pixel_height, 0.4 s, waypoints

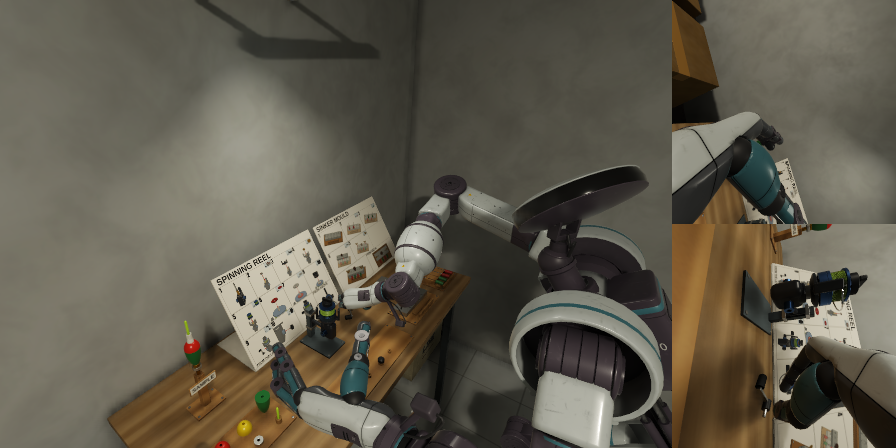R 32 767 1010, -18 67 72, -98 -13 -12, 7, tips 21 39 154, 24 77 155, 9 54 93. L -33 408 436, -14 -12 98, 97 -24 11, 119, tips 21 14 152, 30 -130 154, 6 -130 154. Base. Camera 817, -1 41 91, 100 3 0

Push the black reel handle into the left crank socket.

R350303047500500500499t500501499m499500500 Lt500500500i500500500m500500500 B500500500
